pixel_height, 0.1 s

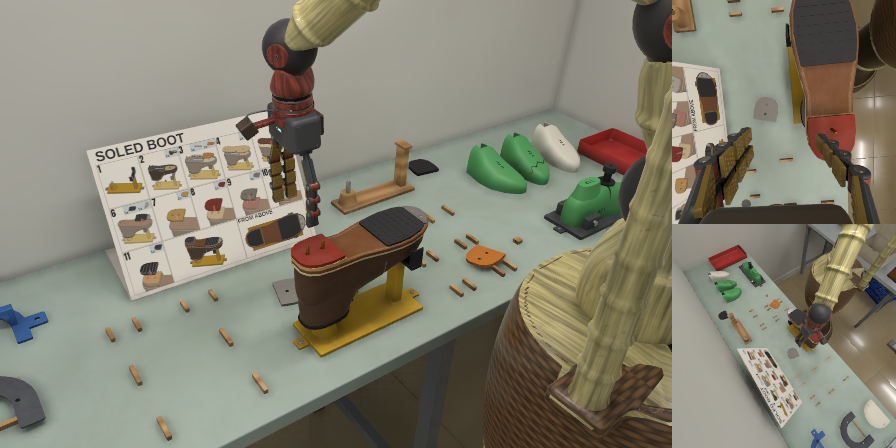R -51 587 925, 3 100 2, 52 0 -85, 87. Base. Camera 835, 1 56 83, 100 -2 0

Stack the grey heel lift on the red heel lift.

R287206213500508501506 B500500500
